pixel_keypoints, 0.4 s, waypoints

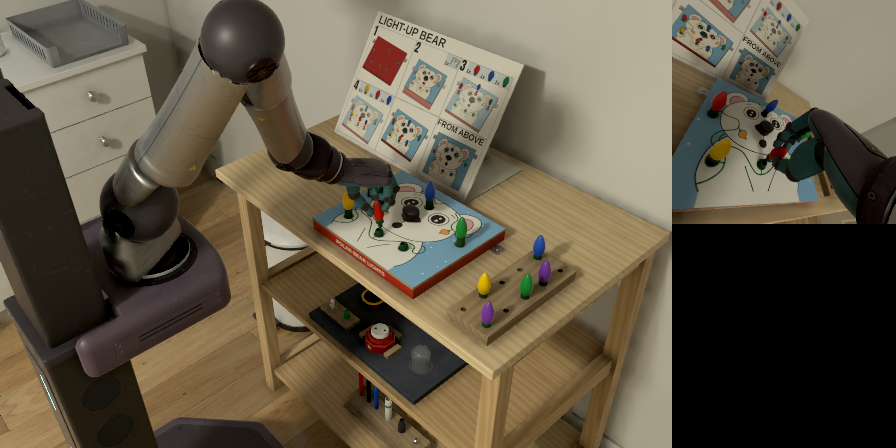R 79 -35 1335, 29 73 62, 89 -44 10, 11, tips 15 29 124, 24 54 125, 7 55 125, -10 42 56, -22 42 51. Base. Camera 876, -5 -80 -60

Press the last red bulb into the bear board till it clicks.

R533395499538475501547470501t504525491i497488495m498488494r500501499l501500500 B500500500
